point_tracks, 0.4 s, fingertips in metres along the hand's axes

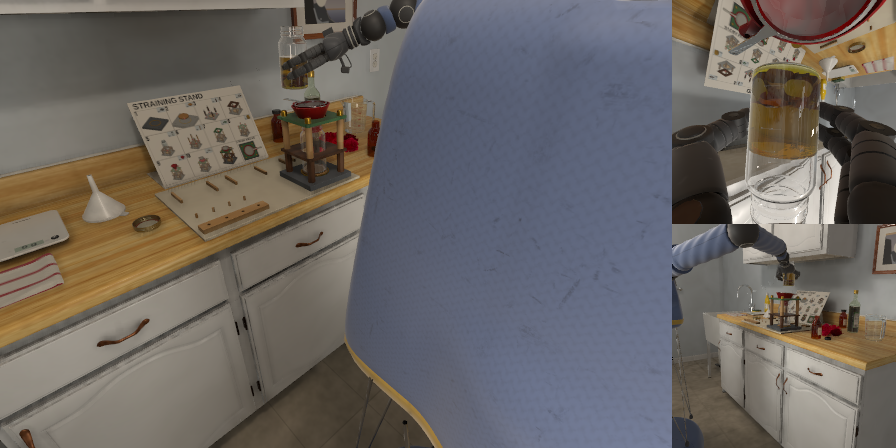R -129 -481 1086, -90 33 27, -7 51 -85, 75, tips 0 -50 176, 15 49 178, -15 47 178. Base. Camera 1426, -2 -85 -52
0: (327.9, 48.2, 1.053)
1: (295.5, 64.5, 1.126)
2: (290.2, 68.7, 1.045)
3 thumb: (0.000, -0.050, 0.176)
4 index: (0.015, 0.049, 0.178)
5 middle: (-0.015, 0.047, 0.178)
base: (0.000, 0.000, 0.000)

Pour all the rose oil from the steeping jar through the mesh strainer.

0: (349.7, 49.5, 1.122)
1: (317.6, 65.0, 1.189)
2: (314.7, 68.4, 1.121)
3 thumb: (0.000, -0.013, 0.167)
4 index: (0.015, 0.019, 0.172)
5 middle: (-0.015, 0.016, 0.171)
